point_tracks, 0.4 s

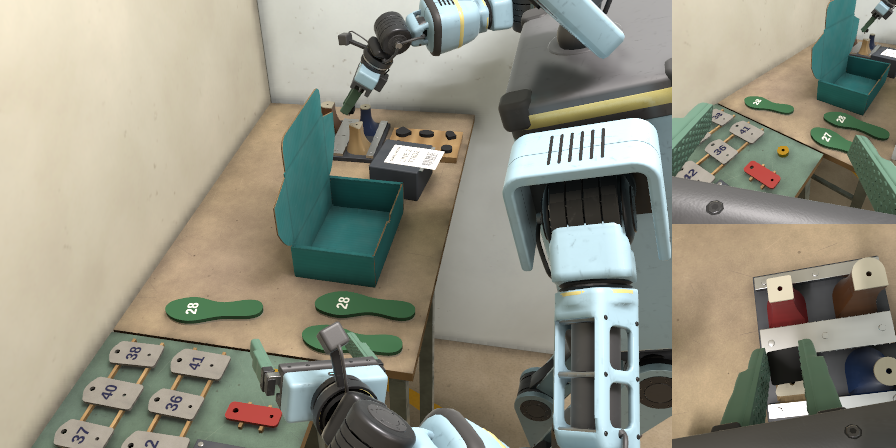R 27 -275 1726, -46 64 61, 19 -60 77, 24. L -37 149 899, -33 -32 89, 94 -1 34, 110. Base. Camera 934, -8 -80 -59
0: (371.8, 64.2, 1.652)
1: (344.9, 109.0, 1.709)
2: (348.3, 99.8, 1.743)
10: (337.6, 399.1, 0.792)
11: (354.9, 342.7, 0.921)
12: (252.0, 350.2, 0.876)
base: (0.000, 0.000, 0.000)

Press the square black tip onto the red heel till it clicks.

0: (353.6, 69.3, 1.664)
1: (328.4, 109.9, 1.733)
2: (330.6, 105.7, 1.748)
10: (337.7, 399.0, 0.792)
11: (355.0, 342.5, 0.921)
12: (252.1, 350.0, 0.876)
